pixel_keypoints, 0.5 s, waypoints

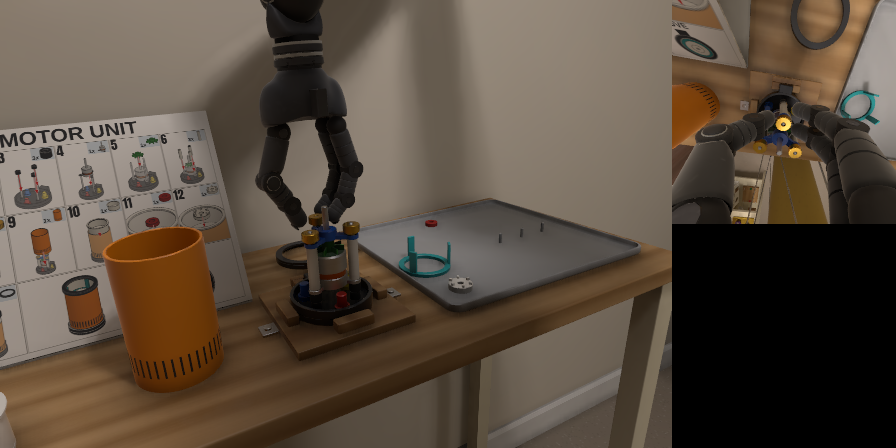R -30 -21 587, 8 94 33, 85 -23 47, 22, tips 0 -24 177, 15 20 178, -15 21 178. Base. Camera 307, -7 -94 -32

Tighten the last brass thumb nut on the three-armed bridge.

R465338491471483479476470505t500501500i500500499m500500500 B500500500
